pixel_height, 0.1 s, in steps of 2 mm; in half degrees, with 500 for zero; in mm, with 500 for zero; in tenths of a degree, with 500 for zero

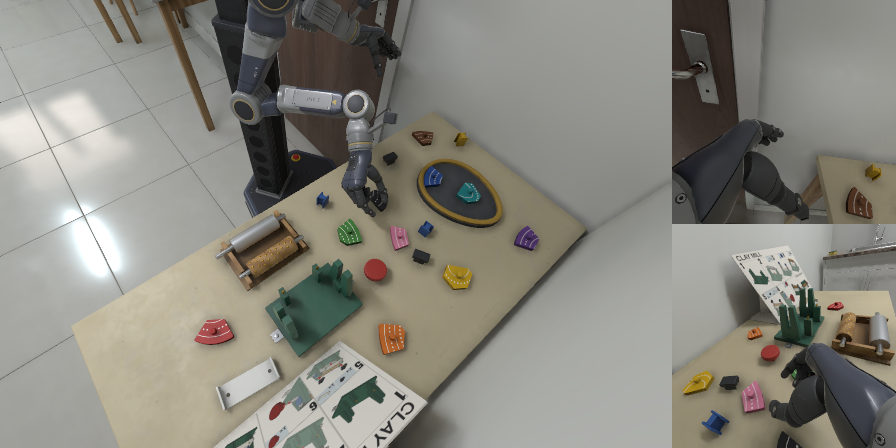R 136 641 426, 56 70 -44, -62 1 -79, 22, tips 15 21 124, 15 73 126, 6 44 74, -10 40 66, -21 39 59. L 189 574 901, 61 69 -38, -53 0 -85, 96, tips 15 12 123, 21 -106 124, 4 -106 125, -13 -107 122, -28 -104 102. Base. Camera 1522, 5 87 50, 100 -5 0

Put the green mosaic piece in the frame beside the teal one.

R356211436500507501499t500500500i500500500m500500500r500500499l500500499 L387062474t500500500i500500500m500500500 B500500500
